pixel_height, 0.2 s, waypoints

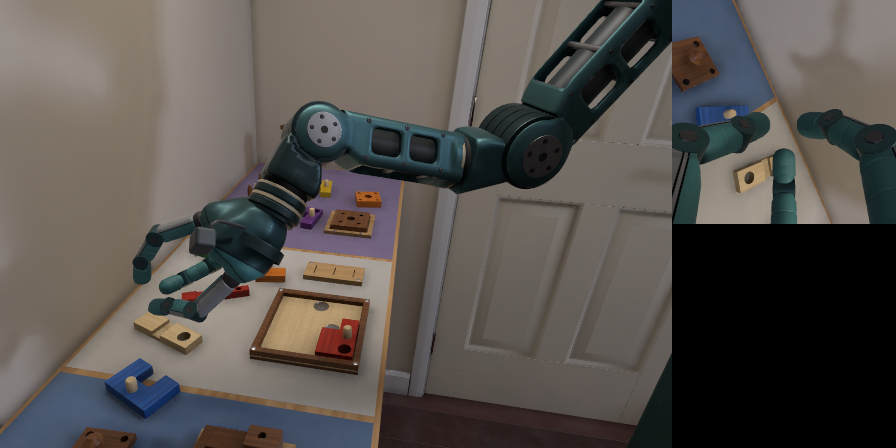R -187 306 429, -83 56 -3, -31 -42 85, 25, tips 0 -21 153, 18 10 152, -18 10 153. Base. Camera 477, 2 45 89, 100 -4 0

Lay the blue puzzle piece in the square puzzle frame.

R162297155500500500499i500500500m500500500 B500500500
